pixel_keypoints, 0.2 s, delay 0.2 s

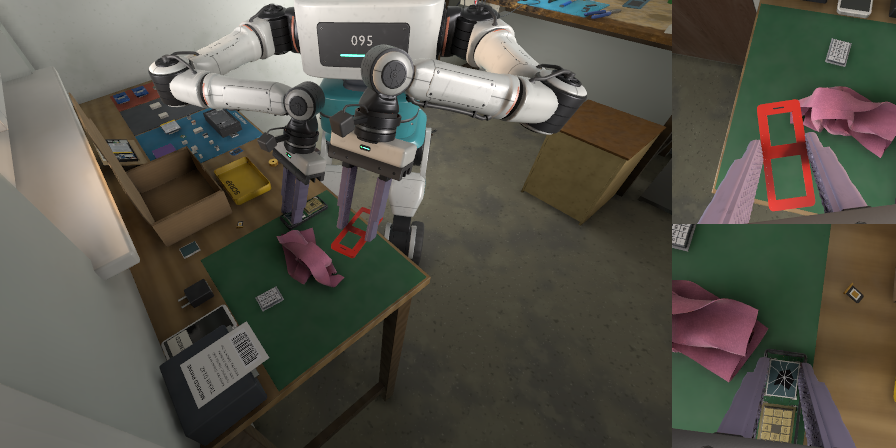R -102 -26 784, -17 78 60, -60 -57 56, 32. L 37 5 606, -13 85 51, -83 -37 41, 47. Base. Camera 584, -7 -66 -74

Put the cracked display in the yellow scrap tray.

R460408491459485494449469489 L532409500506494497534512503 B500500500
